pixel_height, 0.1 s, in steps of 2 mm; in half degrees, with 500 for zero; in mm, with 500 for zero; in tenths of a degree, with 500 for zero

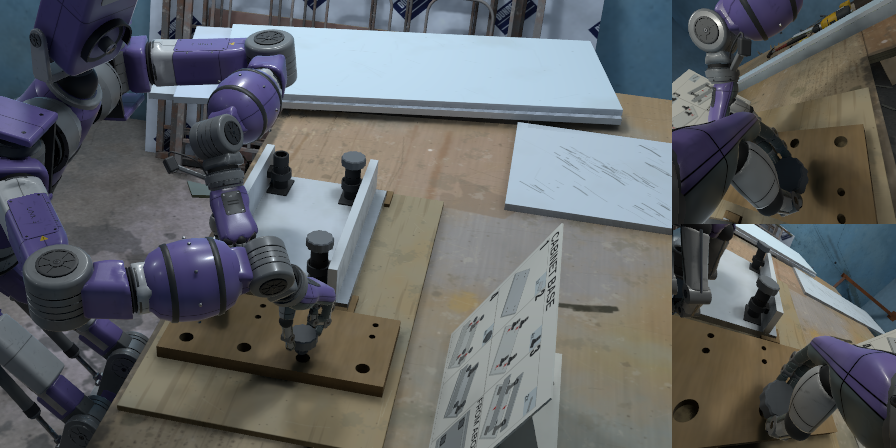R -3 1076 1319, 0 100 0, 64 0 77, 42, tips 15 17 124, 23 73 125, 7 73 125, -10 41 57. L -134 1039 1440, 0 100 0, -40 0 92, 41, tips 15 -17 125, 23 -74 125, 6 -73 125, -10 -42 56. Base. Camera 1941, 3 55 84, 100 -5 0

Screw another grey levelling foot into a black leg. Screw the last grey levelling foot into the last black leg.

R300325436500500500485t501517497i499492499m500491498r500500500 L247247458500488500485t501482497i499509499m500509498r500500501 B500500500
